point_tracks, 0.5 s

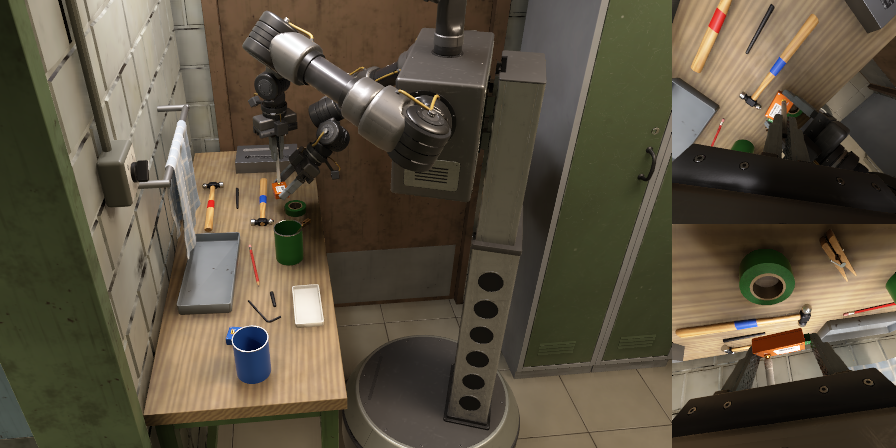R -154 -101 1727, -70 67 24, 25 54 -80, 69. L -163 -191 1691, 0 83 56, 85 -30 43, 7. Base. Camera 971, -1 -83 -56
0: (310.0, 157.6, 1.698)
1: (277.9, 179.5, 1.762)
2: (283.4, 195.1, 1.691)
10: (273.6, 113.7, 1.623)
11: (280.5, 152.6, 1.696)
12: (272.0, 155.1, 1.685)
base: (0.000, 0.000, 0.000)

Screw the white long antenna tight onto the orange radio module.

0: (310.2, 157.7, 1.698)
1: (278.3, 180.3, 1.758)
2: (283.2, 194.2, 1.694)
10: (273.9, 113.3, 1.623)
11: (279.6, 154.3, 1.687)
12: (273.6, 152.6, 1.695)
base: (0.000, 0.000, -0.001)
